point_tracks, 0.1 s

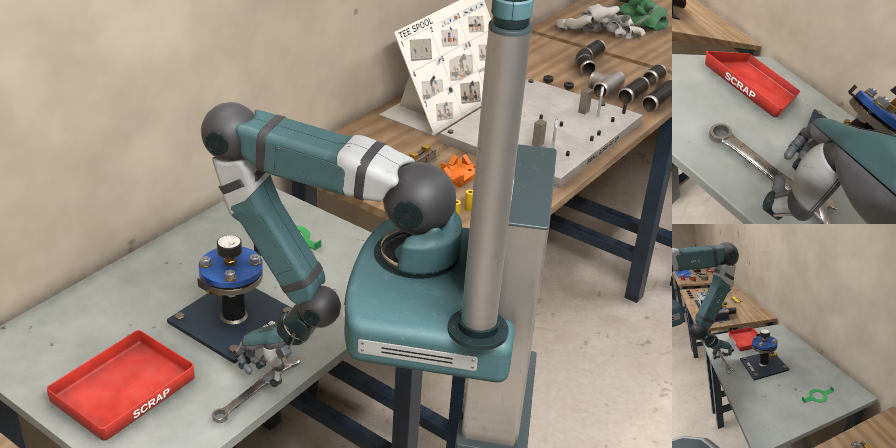R -151 300 1921, -11 90 43, -80 -34 50, 17, tips 17 25 106, 17 69 107, 6 44 74. Base. Camera 1333, 0 -83 -55
0: (261.5, 325.3, 1.869)
1: (264.0, 382.4, 1.912)
2: (249.6, 374.5, 1.930)
3: (0.017, 0.025, 0.106)
4: (0.017, 0.069, 0.107)
5: (0.006, 0.044, 0.074)
base: (0.000, 0.000, 0.000)

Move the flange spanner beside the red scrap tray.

0: (262.5, 331.2, 1.883)
1: (265.6, 387.5, 1.926)
2: (251.2, 379.7, 1.944)
3: (0.017, 0.024, 0.106)
5: (0.006, 0.043, 0.075)
